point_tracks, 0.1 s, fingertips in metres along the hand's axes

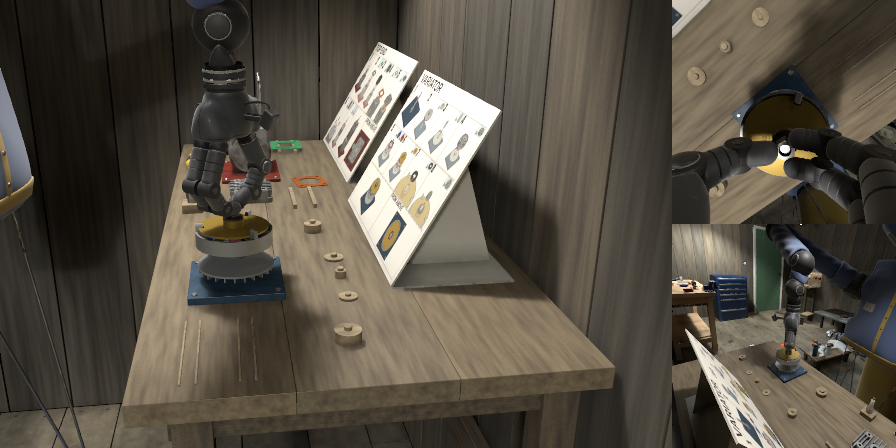R -151 -22 1060, 1 94 34, -56 29 -78, 7, tips 0 -17 158, 15 14 160, -15 11 159. Base. Camera 456, 0 -94 -34
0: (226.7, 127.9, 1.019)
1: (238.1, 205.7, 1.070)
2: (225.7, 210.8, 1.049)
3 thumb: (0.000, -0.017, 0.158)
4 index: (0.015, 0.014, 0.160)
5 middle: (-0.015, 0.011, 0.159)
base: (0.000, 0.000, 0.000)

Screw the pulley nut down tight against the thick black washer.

0: (227.5, 128.0, 1.019)
1: (238.5, 207.2, 1.065)
2: (225.8, 209.5, 1.055)
3 thumb: (0.000, -0.013, 0.156)
4 index: (0.015, 0.008, 0.158)
5 middle: (-0.015, 0.006, 0.157)
